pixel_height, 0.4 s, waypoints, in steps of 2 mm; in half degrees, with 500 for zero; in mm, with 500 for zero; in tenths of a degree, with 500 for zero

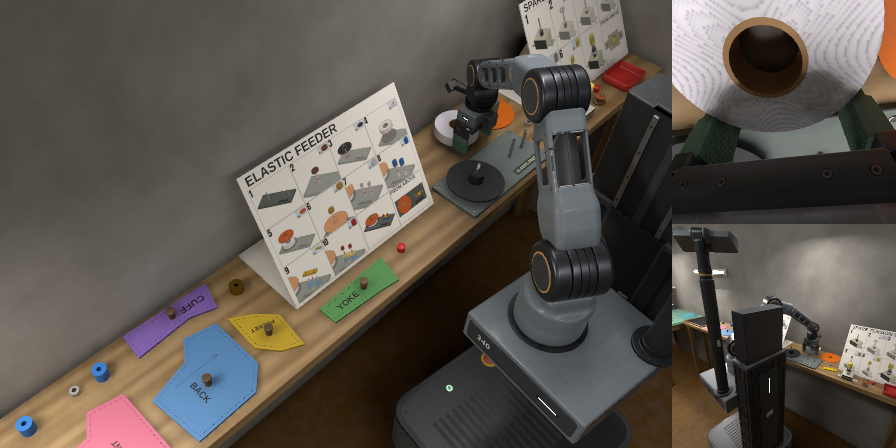R 341 1074 1223, 0 100 -1, 72 1 69, 89. Base. Camera 1906, 0 75 66, 100 0 0

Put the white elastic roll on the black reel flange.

R480131445500500500490 B500500500
